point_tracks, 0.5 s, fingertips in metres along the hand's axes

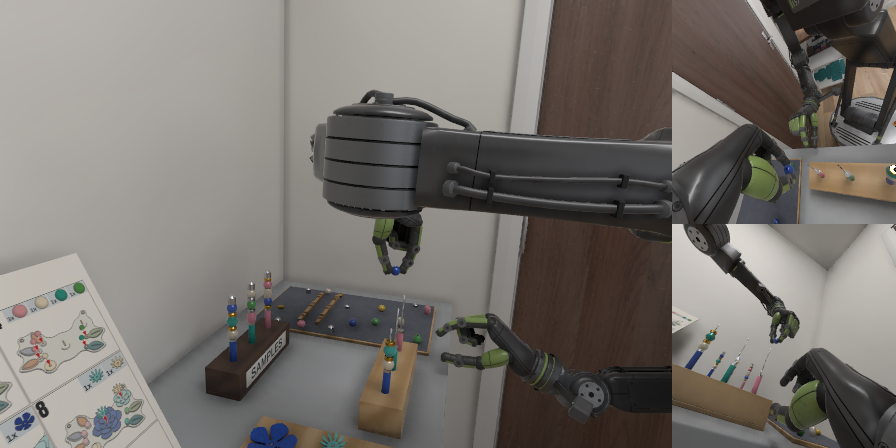R 189 205 707, -95 18 25, -18 -98 2, 15, tips 15 26 125, 15 68 125, 7 43 74, -10 40 66, -22 39 60. L 99 70 687, -3 98 21, -97 2 -24, 3, tips 15 -34 124, 16 -60 126, 7 -44 67, -10 -41 59, -21 -41 54. Base. Camera 404, 3 -98 -21
0: (520.1, 335.0, 0.677)
1: (447.5, 353.2, 0.707)
2: (443.6, 333.1, 0.707)
3 thumb: (0.015, 0.026, 0.125)
4 index: (0.015, 0.068, 0.125)
5 middle: (0.007, 0.043, 0.074)
6 ring: (-0.010, 0.040, 0.066)
7 little: (-0.022, 0.039, 0.060)
10: (399.2, 193.4, 0.662)
11: (388.0, 265.3, 0.685)
12: (400.9, 264.7, 0.690)
13 thumb: (0.015, -0.034, 0.124)
14 index: (0.016, -0.060, 0.126)
15 middle: (0.007, -0.044, 0.067)
16 ring: (-0.010, -0.041, 0.059)
17 little: (-0.021, -0.041, 0.054)
base: (0.000, 0.000, 0.000)

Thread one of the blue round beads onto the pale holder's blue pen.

0: (520.1, 334.9, 0.677)
1: (447.4, 353.2, 0.706)
2: (443.6, 333.1, 0.707)
4 index: (0.015, 0.068, 0.126)
7 little: (-0.021, 0.039, 0.060)
10: (396.2, 209.3, 0.552)
11: (383.5, 293.4, 0.578)
12: (398.3, 294.3, 0.577)
13 thumb: (0.015, -0.039, 0.123)
14 index: (0.017, -0.054, 0.124)
16 ring: (-0.010, -0.041, 0.060)
17 little: (-0.021, -0.040, 0.054)
